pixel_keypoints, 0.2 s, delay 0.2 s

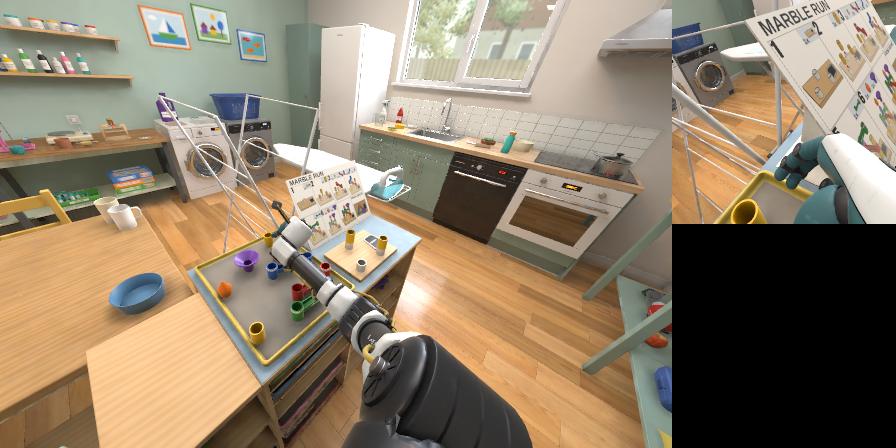R -216 27 859, -72 32 61, 43 -48 76, 47, tips 15 16 125, 24 78 126, 7 78 126, -10 40 66, -22 39 59. Base. Head -57 31. Camera 1419, 6 -83 -56

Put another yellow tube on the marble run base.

R460491515435515505446499515t500500500i500500500m500500500r500500499l500500500 B500500500
